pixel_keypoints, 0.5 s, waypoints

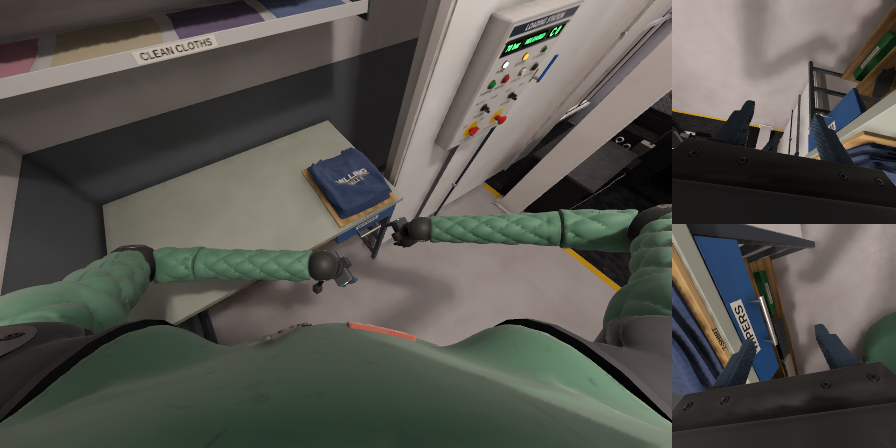R 243 45 970, -24 13 96, 47 88 0, 77. L 44 172 823, 39 25 88, -53 -72 44, 73. Base. Head 0 58. Camera 1665, 0 -52 -85

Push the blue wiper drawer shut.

R586510446562499457576536448 L503570470506556481523595468 B500500500 E500499
